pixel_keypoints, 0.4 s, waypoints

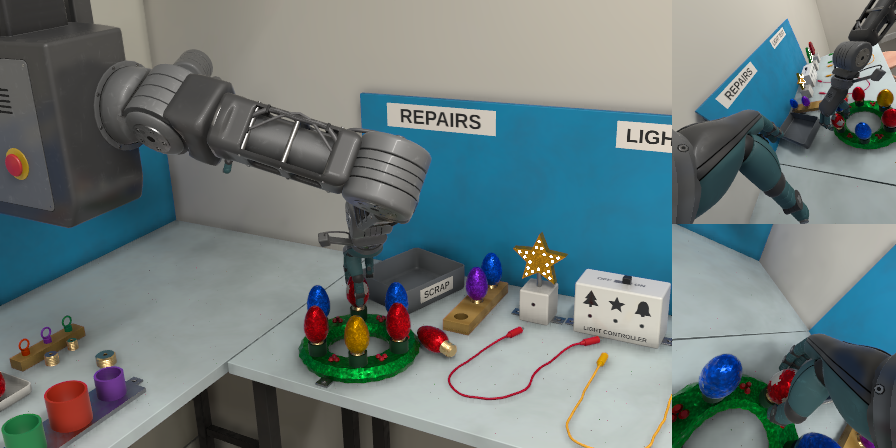R 41 133 1621, 5 93 36, -12 -35 93, 53, tips 15 12 124, 24 81 125, 7 81 126, -10 41 66. L -161 -120 1679, 8 94 34, -99 11 -7, 96, tips 15 12 123, 21 -106 124, 4 -106 125, -13 -107 122. Camera 1610, -6 -93 -36

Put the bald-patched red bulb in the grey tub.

R517514500514610504526588497t500500500i500500500m500500500r500500500 L413323500
